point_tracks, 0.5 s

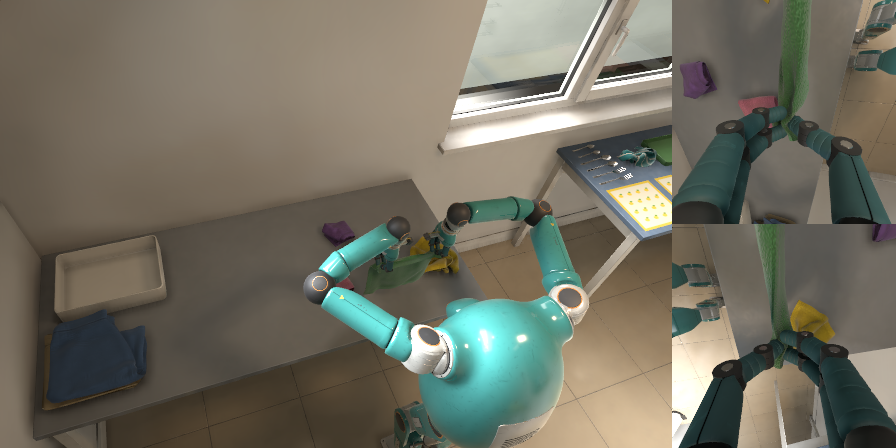R 354 89 1670, -12 51 85, -31 -83 46, 0, tips 0 -8 145, 12 4 147, -12 5 147. L 157 132 1615, -13 51 85, 30 84 -46, 0, tips 0 12 145, 12 -5 145, -12 -2 146. Base. Camera 1567, 7 -65 -76
0: (445.9, 231.3, 1.567)
1: (436.3, 250.6, 1.665)
2: (434.0, 245.7, 1.674)
3: (0.000, -0.008, 0.145)
4: (0.012, 0.004, 0.147)
5: (-0.012, 0.005, 0.147)
10: (388.8, 245.1, 1.514)
11: (381.8, 264.3, 1.611)
12: (379.8, 259.2, 1.620)
13: (0.000, 0.012, 0.145)
14: (0.012, -0.005, 0.145)
15: (-0.012, -0.002, 0.146)
base: (0.000, 0.000, 0.000)

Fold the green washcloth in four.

0: (446.1, 231.3, 1.569)
1: (436.6, 250.6, 1.666)
2: (434.3, 245.7, 1.676)
3: (0.000, 0.021, 0.127)
4: (0.012, -0.020, 0.133)
5: (-0.012, -0.018, 0.133)
10: (388.7, 245.2, 1.514)
11: (381.6, 264.4, 1.611)
12: (379.6, 259.3, 1.621)
13: (0.000, -0.016, 0.128)
14: (0.012, 0.016, 0.134)
15: (-0.012, 0.019, 0.133)
